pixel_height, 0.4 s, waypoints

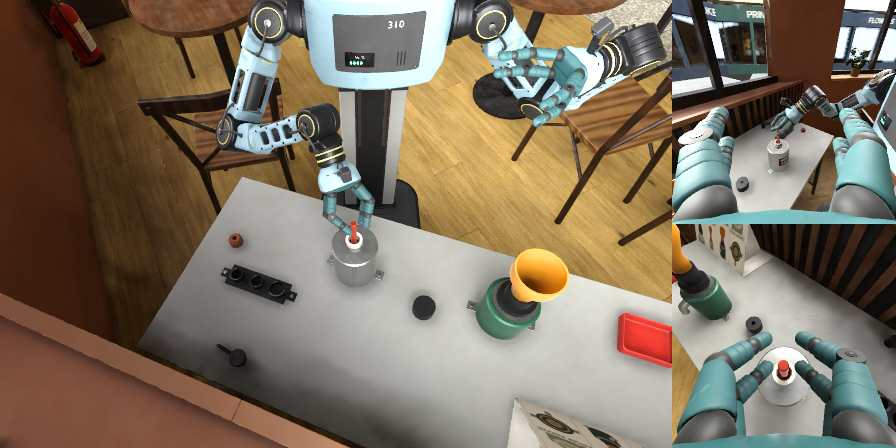R -1 724 431, 30 67 -68, -92 1 -40, 23, tips 19 -20 131, 19 19 131, -19 20 131, -19 -20 131. L 298 493 560, -95 7 -30, -30 1 96, 112, tips 19 66 131, 19 -66 131, -19 -66 131, -19 66 131. Base. Camera 960, -5 86 51, 100 5 0

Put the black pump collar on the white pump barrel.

R339211317500520500499t500500500i500500500m500500500r500500500 L522087467500500500500 B500500500
